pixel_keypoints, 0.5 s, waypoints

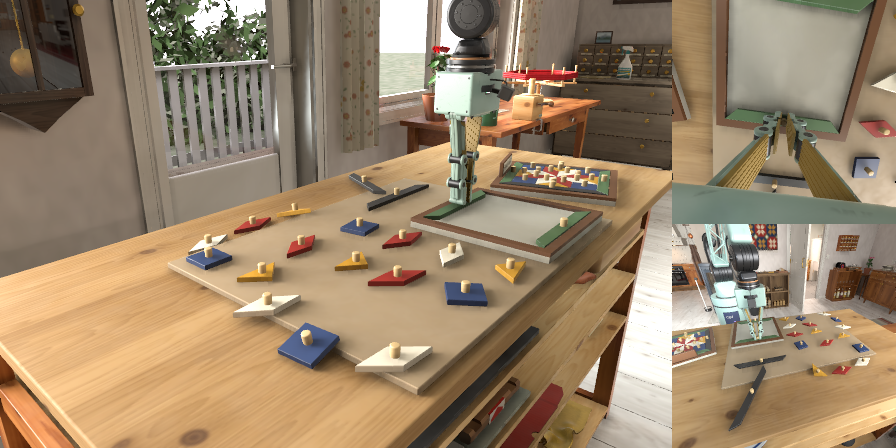R 258 -66 1067, 2 94 35, -67 27 -69, 11. Camera 1198, -2 -94 -35

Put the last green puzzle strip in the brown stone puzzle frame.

R627365500628448504618455497
